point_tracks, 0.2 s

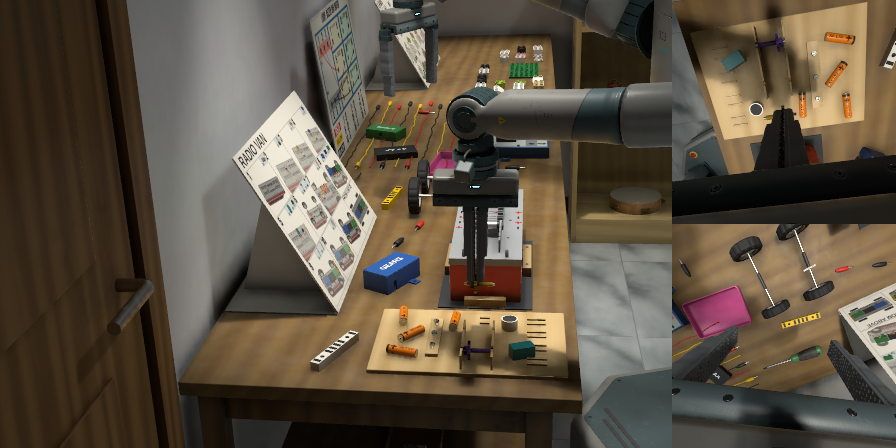R 162 -303 2151, 6 93 36, -70 30 -65, 128. L 221 77 1577, 5 93 35, -98 -2 19, 3. Base. Camera 760, -6 -93 -36
0: (407.9, 27.1, 2.108)
1: (431.8, 75.9, 2.199)
2: (387.0, 90.0, 2.104)
10: (474.7, 200.0, 1.535)
11: (467.5, 271.2, 1.579)
12: (482.0, 271.6, 1.575)
base: (0.000, 0.000, 0.000)

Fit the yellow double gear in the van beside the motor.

0: (407.7, 27.1, 2.109)
1: (431.6, 76.0, 2.199)
2: (386.8, 89.9, 2.104)
10: (476.2, 167.9, 1.575)
11: (470.5, 238.1, 1.620)
12: (482.9, 238.3, 1.616)
